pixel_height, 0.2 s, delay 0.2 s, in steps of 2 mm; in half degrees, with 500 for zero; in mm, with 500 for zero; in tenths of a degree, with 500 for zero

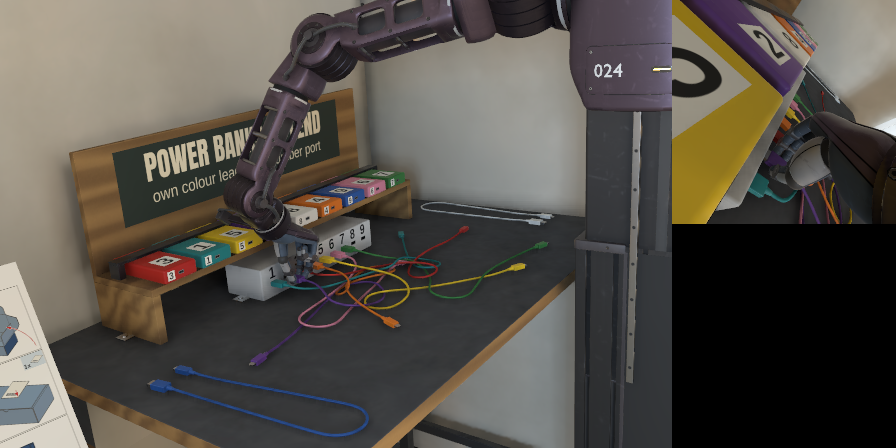R -108 448 1208, 3 100 2, 64 -4 77, 11, tips 12 27 104, 20 50 105, 6 50 105, -8 36 47, -18 35 43. Base. Camera 1322, -2 29 96, 100 9 0

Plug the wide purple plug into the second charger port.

R293273437500500500489t501522491i498489496m499489495r500500500l500500500
